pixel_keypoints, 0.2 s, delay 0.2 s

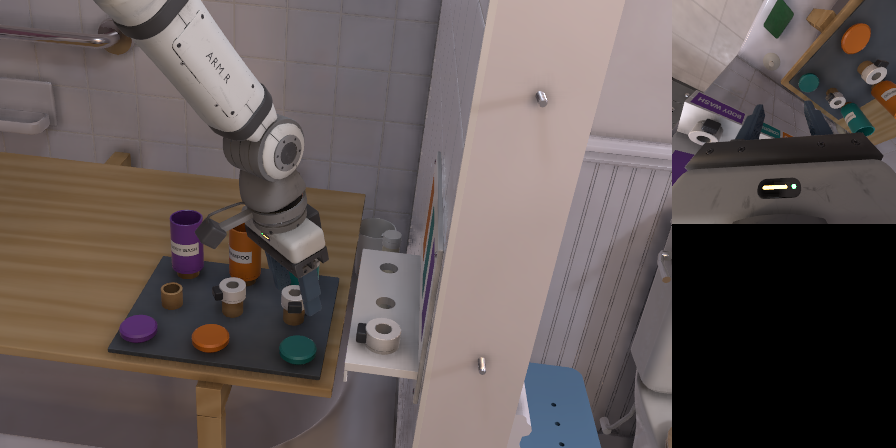R -50 86 930, 13 78 62, -61 -43 67, 57. Base. Camera 735, 7 -86 -50

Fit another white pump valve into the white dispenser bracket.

R448486560483601570434569553 B500500500
